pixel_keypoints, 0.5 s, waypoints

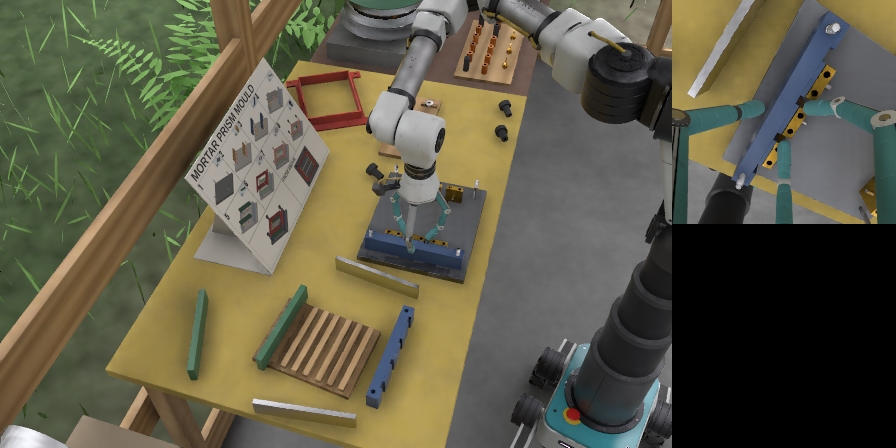R 170 30 1436, 5 66 75, 32 -72 62, 46, tips 0 -29 199, 25 15 200, -26 15 200. Base. Camera 1166, -4 -67 -74

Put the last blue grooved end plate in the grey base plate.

R577473462566550465583516464t500500500i501500500m500500500 B500500500
